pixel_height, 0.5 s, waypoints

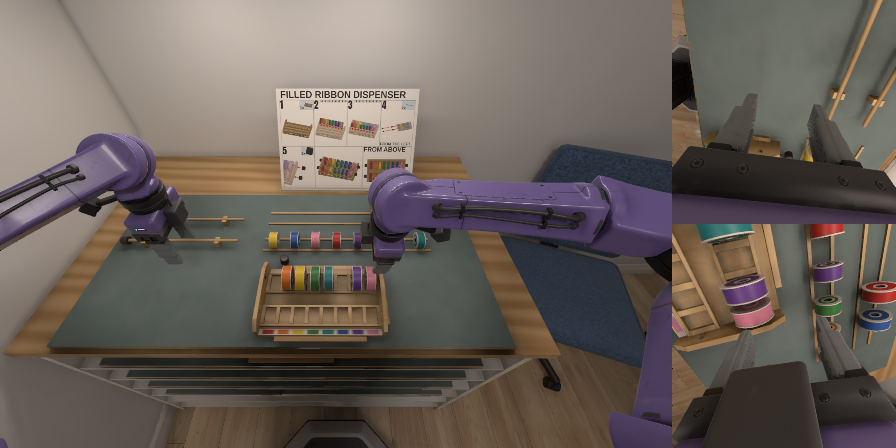R 91 471 341, 0 97 26, 0 -26 97, 69. L -322 448 339, 1 100 0, 0 0 100, 57. Base. Camera 594, 0 75 66, 100 0 0

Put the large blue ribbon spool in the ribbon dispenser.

R397199112500500500500 L179244145 B500500500
